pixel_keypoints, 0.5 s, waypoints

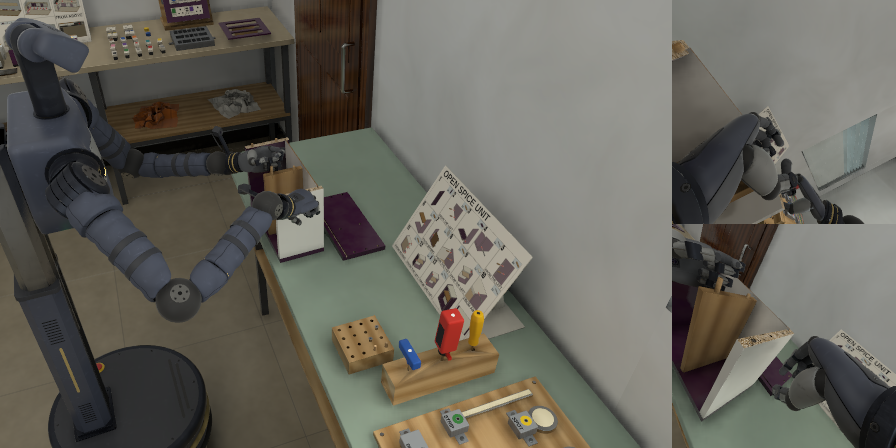R -92 -20 1665, 11 53 84, 59 -71 37, 8, tips 15 31 124, 15 63 125, 6 44 74, -10 41 66, -21 39 60. L -179 -184 1726, 48 26 -84, -85 35 -38, 11, tips 18 -29 106, 18 -66 108, 6 -43 74, -9 -40 66, -22 -40 59. Base. Camera 2086, 1 -78 -63

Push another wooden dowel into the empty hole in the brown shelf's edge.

R450425460451478456458463462t500501500i500500500m500500500l500500500 L411364522422374524429370522t500500500i500501500m500500500r500500500l500500499 B500500500
